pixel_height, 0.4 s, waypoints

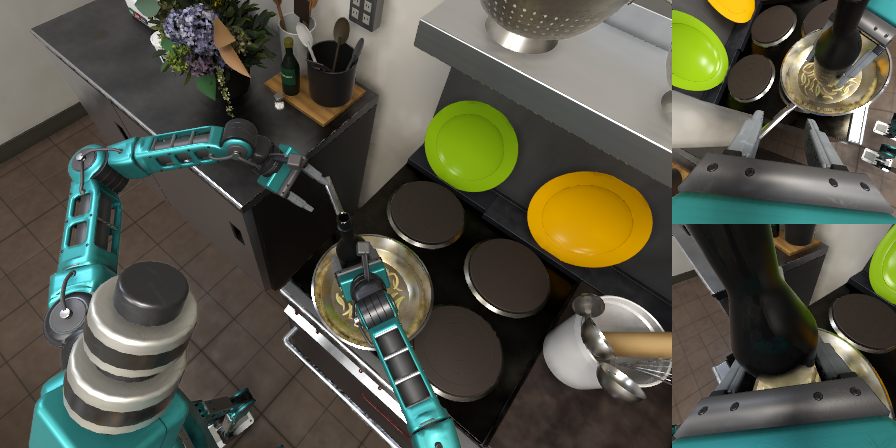R 82 795 376, -12 61 78, 94 -19 30, 72. L -11 714 492, 68 74 -5, -49 39 -78, 57. Camera 930, 5 86 50, 100 -5 0

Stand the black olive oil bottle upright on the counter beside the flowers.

R329240133507487524490 L310195261473479499500
